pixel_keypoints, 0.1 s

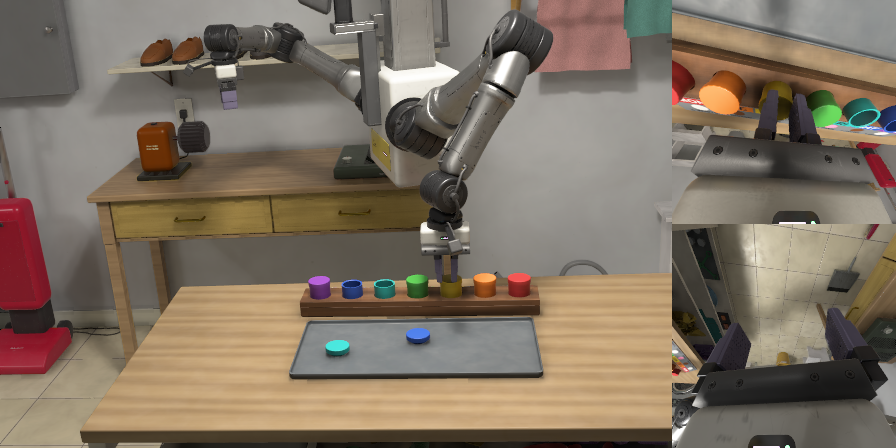R -295 -339 2363, 8 94 33, -18 -31 93, 94. L 223 100 1720, 8 94 33, -99 4 14, 17. Base. Camera 763, -8 -94 -33

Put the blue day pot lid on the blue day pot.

R388251500 L598506480581592481619590478 B500500500
